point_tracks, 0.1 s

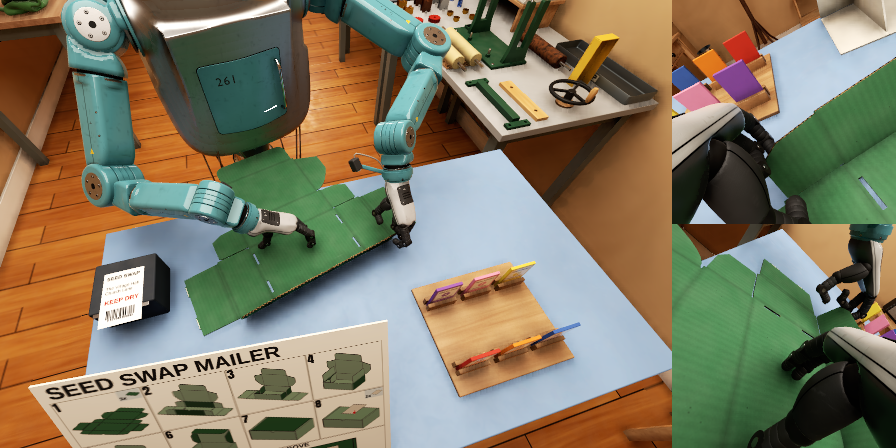R -117 46 764, 6 58 81, 99 -15 3, 96, tips 19 -14 120, 21 99 125, 4 100 125. L 118 23 749, -22 60 77, -51 -74 43, 30, tips 16 -16 107, 16 -78 108, 6 -44 73. Base. Camera 667, 0 -57 -82
0: (275.5, 211.9, 0.667)
1: (262.3, 246.0, 0.763)
2: (310.3, 238.6, 0.766)
3: (0.019, -0.014, 0.120)
4: (0.021, 0.099, 0.125)
5: (0.004, 0.100, 0.125)
10: (405.4, 199.1, 0.657)
11: (379.4, 224.9, 0.760)
12: (391.7, 240.9, 0.738)
13: (0.016, -0.016, 0.107)
14: (0.016, -0.078, 0.108)
15: (0.006, -0.044, 0.073)
base: (0.000, 0.000, 0.000)

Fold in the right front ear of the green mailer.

0: (278.5, 217.8, 0.681)
1: (261.6, 249.5, 0.774)
2: (309.3, 244.1, 0.783)
3: (0.019, -0.013, 0.120)
5: (0.001, 0.100, 0.128)
10: (400.5, 194.1, 0.673)
11: (372.8, 220.2, 0.773)
12: (384.6, 235.8, 0.752)
14: (0.016, -0.077, 0.108)
15: (0.006, -0.043, 0.076)
